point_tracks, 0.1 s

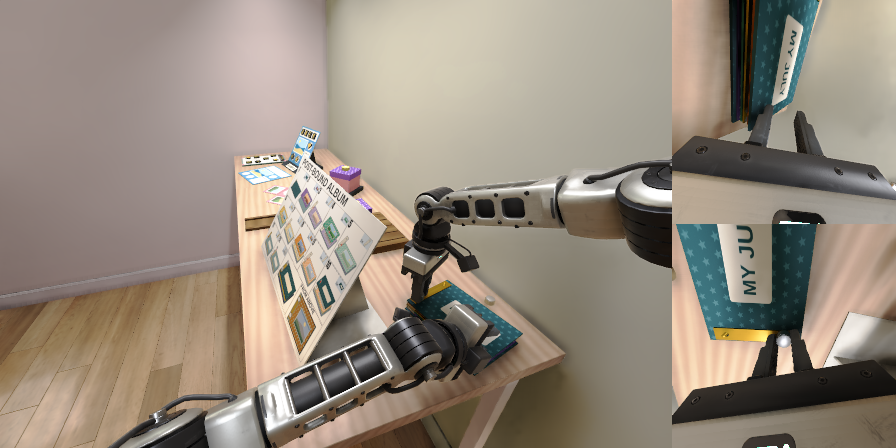R 182 149 607, 0 87 50, -69 36 -63, 19. L 261 202 493, 78 19 59, 41 -88 -25, 30. Base. Camera 1277, 0 -87 -49
0: (427.9, 245.8, 0.548)
1: (423.3, 287.1, 0.620)
2: (414.4, 296.4, 0.595)
10: (446.4, 342.3, 0.422)
11: (491.5, 326.9, 0.486)
12: (476.1, 349.0, 0.499)
base: (0.000, 0.000, 0.000)

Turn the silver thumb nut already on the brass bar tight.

0: (427.9, 245.8, 0.548)
1: (423.0, 287.6, 0.618)
2: (414.8, 295.8, 0.597)
10: (445.6, 343.0, 0.424)
11: (490.1, 327.9, 0.489)
12: (474.7, 350.1, 0.501)
